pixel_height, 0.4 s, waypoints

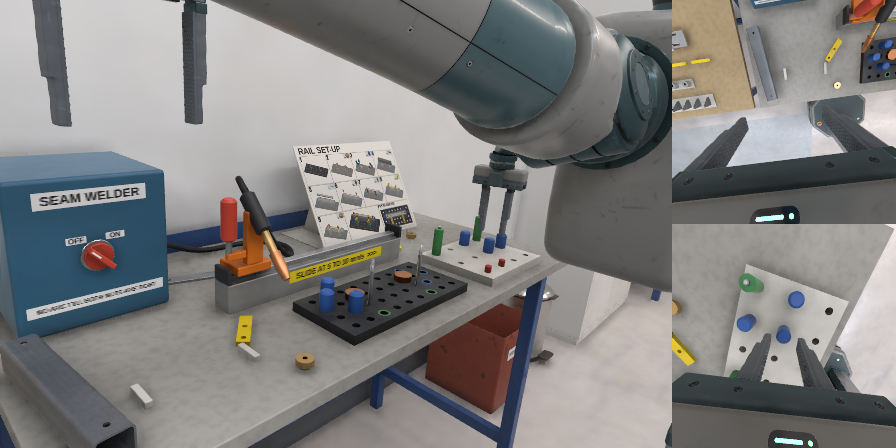R 444 353 1239, 0 100 0, 82 0 -58, 45. L -212 45 520, 0 100 0, 71 0 71, 128. Base. Camera 444, 2 28 96, 100 -6 0

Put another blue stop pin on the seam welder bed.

R488246037 L133112399 B500500500
